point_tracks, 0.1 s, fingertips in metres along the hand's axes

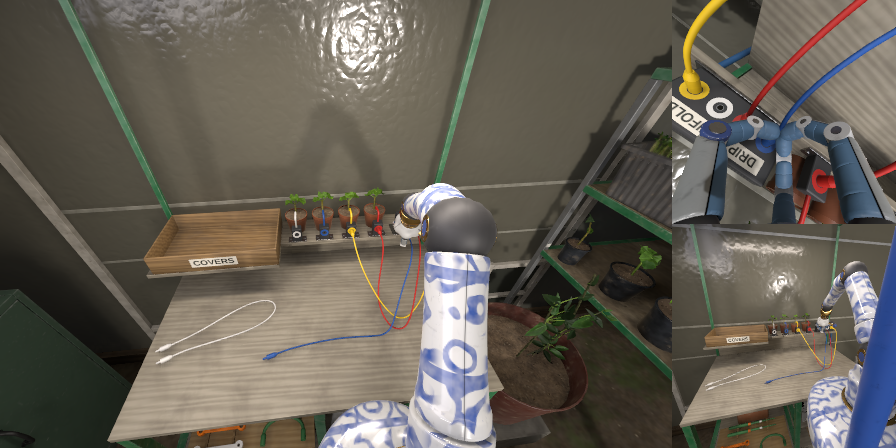R 243 38 922, 13 34 93, -97 25 4, 0, tips 0 -14 133, 6 1 133, -3 1 133. Base. Camera 794, 0 -79 -62
0: (408.1, 222.0, 0.810)
1: (406.2, 232.9, 0.922)
2: (400.7, 234.3, 0.923)
3 thumb: (0.000, -0.014, 0.133)
4 index: (0.006, 0.001, 0.133)
5 middle: (-0.003, 0.001, 0.133)
base: (0.000, 0.000, 0.000)

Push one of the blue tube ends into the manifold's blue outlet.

0: (404.7, 219.2, 0.823)
1: (406.9, 228.7, 0.935)
2: (393.7, 232.3, 0.936)
3 thumb: (0.000, 0.009, 0.112)
4 index: (-0.025, -0.015, 0.096)
5 middle: (0.026, -0.016, 0.096)
